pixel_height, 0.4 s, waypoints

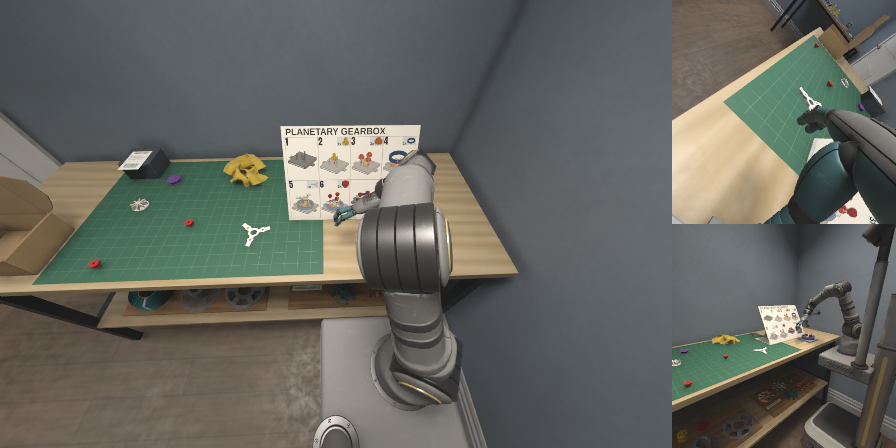R 71 503 386, 0 100 0, -100 0 -2, 81, tips 13 -31 89, 18 109 90, 4 111 91. Base. Camera 616, 0 79 61, 100 0 0

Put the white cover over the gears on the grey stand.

R360224113500500500500t500500500i500500500m500500499 B518574500
